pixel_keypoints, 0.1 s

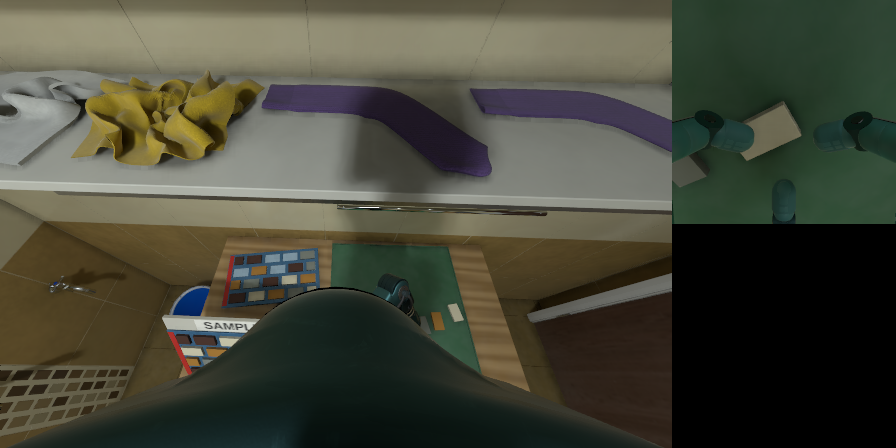R 196 337 756, -1 54 84, -68 -62 39, 47, tips 0 -32 136, 27 16 137, -28 16 136. Base. Head 0 57. Camera 861, 0 -54 -84

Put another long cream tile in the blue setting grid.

R568640498565660501553639496t500500500i500500500m500500500 B500500500 E501500
